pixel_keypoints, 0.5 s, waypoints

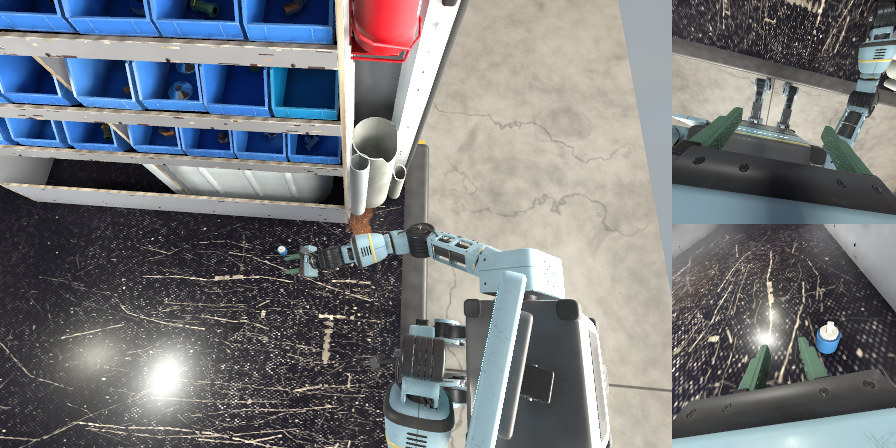R -182 157 1413, -84 19 50, -4 -95 30, 39. L 186 288 816, 20 31 93, 9 -95 29, 110. Camera 1448, -4 -30 -95

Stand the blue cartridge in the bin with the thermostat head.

R474529506449548506449525505 L584695500
